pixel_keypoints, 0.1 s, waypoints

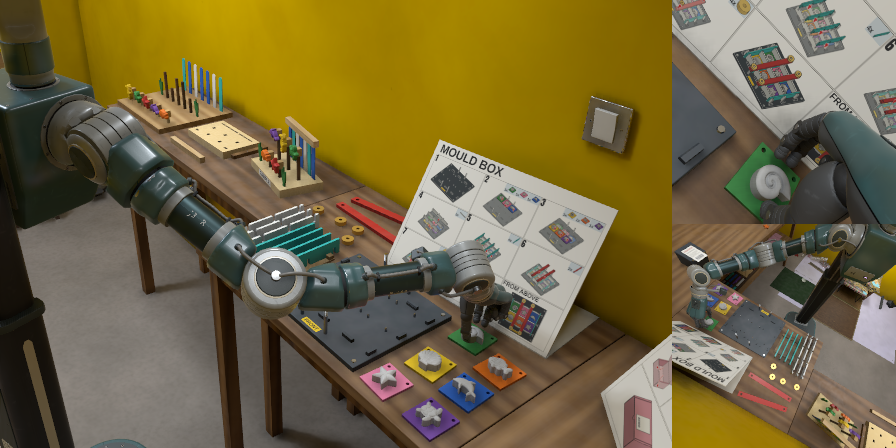R 263 195 1274, -2 87 50, 60 -39 70, 43, tips 15 18 124, 24 76 125, 6 76 125, -10 40 66, -21 39 59. Base. Camera 833, 2 -87 -50

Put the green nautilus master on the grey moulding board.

R643581505628672503643646506t500499500i500500500m500500500r500500500l500500500 B500500500
